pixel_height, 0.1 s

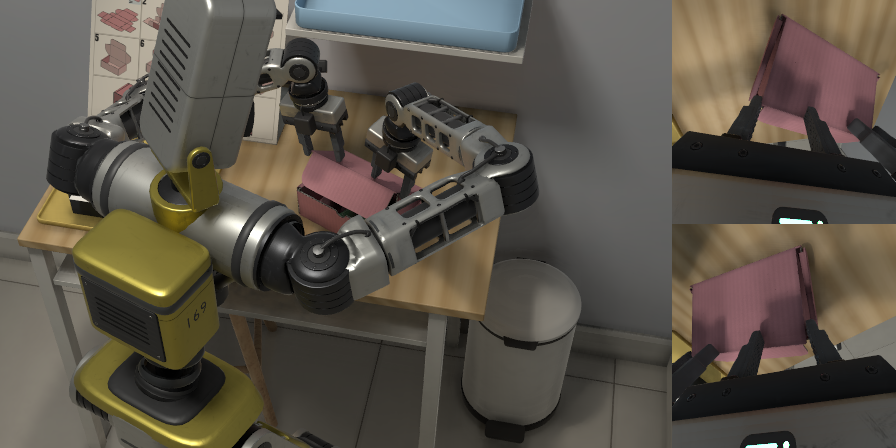R 85 1302 1409, -10 98 17, 75 19 -63, 55. L -36 1298 1489, 17 99 0, 88 -15 -44, 56. Base. Camera 1457, -1 71 71, 100 1 0

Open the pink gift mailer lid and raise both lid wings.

R392173165493499507499 L326144169493500505499 B500500500
